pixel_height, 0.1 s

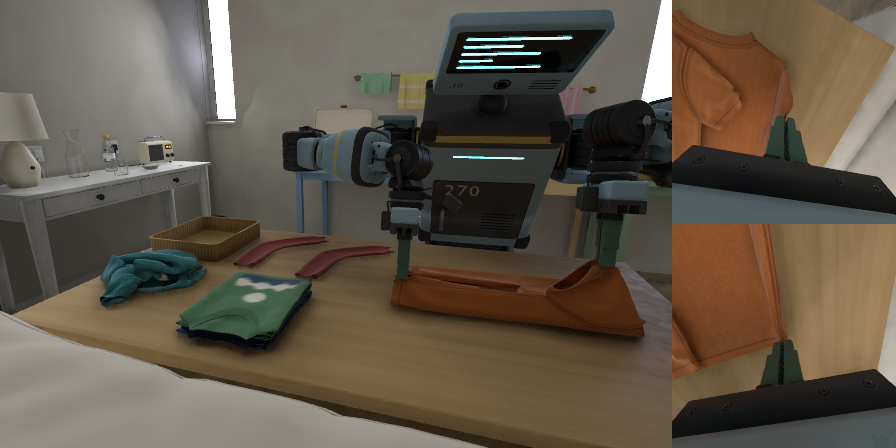R 125 282 667, -5 97 -23, -23 -23 -95, 3. L 431 219 571, -4 98 -20, -22 -20 -95, 3. Base. Camera 354, 0 27 96, 100 0 0

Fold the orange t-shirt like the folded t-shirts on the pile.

R402267075497500501502 L599250140497500500501
